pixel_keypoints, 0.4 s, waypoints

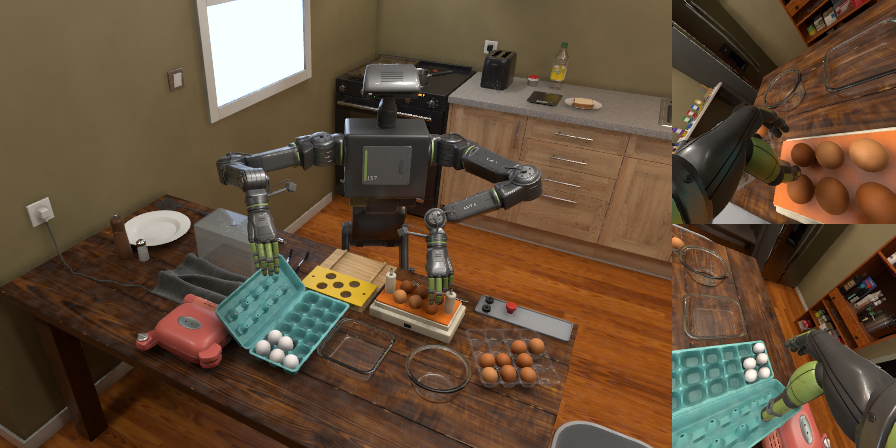R -183 96 1488, 1 86 52, 29 49 -82, 96, tips 15 -12 123, 21 106 124, 4 106 125, -13 107 122, -28 104 102. L 293 210 1608, 4 92 40, 4 -40 92, 56, tips 15 -11 125, 24 -83 126, 6 -82 126, -10 -42 64, -22 -40 58. Base. Camera 1910, 1 -86 -52

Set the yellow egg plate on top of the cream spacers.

R431495500 L590522489589564498589589481t500515500i500486500m500485500r500501501l501501501 B500500500
